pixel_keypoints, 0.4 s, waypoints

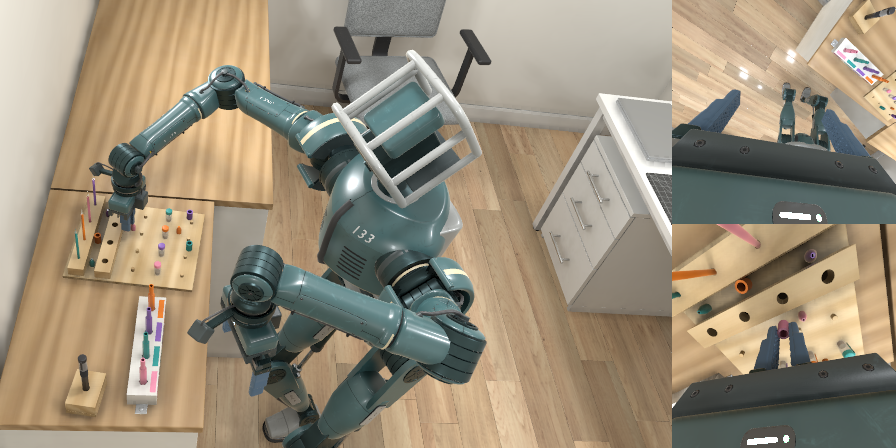R -506 -3 1760, -19 67 72, 20 -69 69, 14. L -145 205 1127, -19 67 72, -42 -72 55, 110. Base. Camera 1428, 19 -67 -72

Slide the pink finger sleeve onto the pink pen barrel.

R293446451292505457295496451 L414628500 B500500500
